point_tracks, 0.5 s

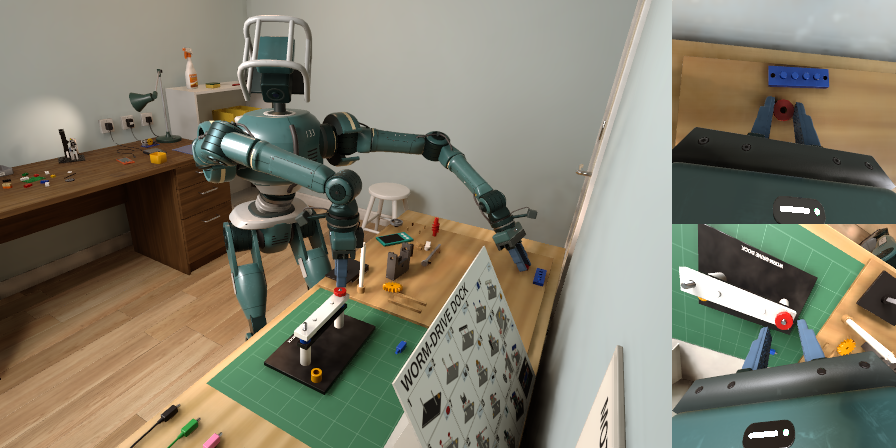R 10 115 905, -3 91 42, -8 -42 90, 38. L 561 122 1216, 44 90 -4, -67 29 -69, 27. Base. Camera 637, 3 -91 -42
0: (341.3, 226.0, 0.855)
1: (340.7, 282.1, 0.879)
2: (338.3, 268.2, 0.931)
10: (504.8, 227.7, 1.221)
11: (520.3, 266.7, 1.200)
12: (525.8, 261.0, 1.232)
base: (0.000, 0.000, 0.000)

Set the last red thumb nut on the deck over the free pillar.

0: (341.5, 219.1, 0.848)
1: (340.9, 275.8, 0.872)
2: (338.5, 262.2, 0.925)
10: (505.9, 222.8, 1.214)
11: (523.1, 260.3, 1.203)
12: (525.4, 258.0, 1.216)
